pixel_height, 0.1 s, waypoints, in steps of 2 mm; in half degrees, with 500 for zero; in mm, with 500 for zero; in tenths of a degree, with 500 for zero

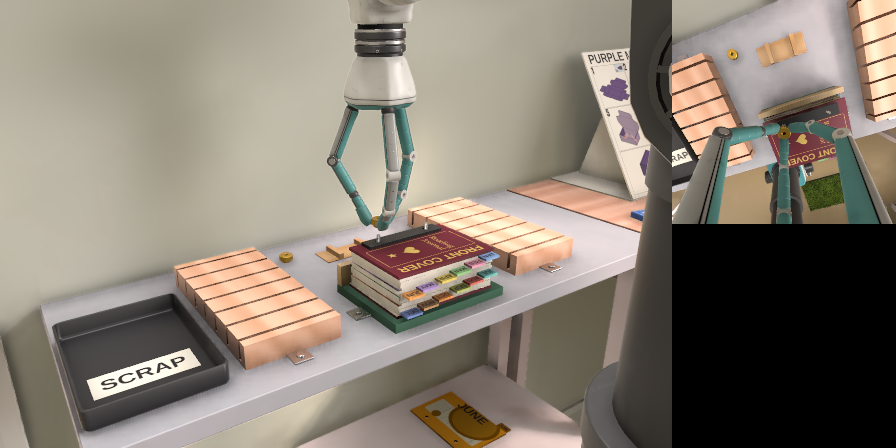R 49 259 708, 0 100 0, 96 0 -30, 15, tips 0 -14 199, 12 7 199, -12 7 199. Base. Camera 1144, -1 35 94, 100 2 0

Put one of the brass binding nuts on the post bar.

R378219441500500500486t500510497i488492495m514491494 B500500500
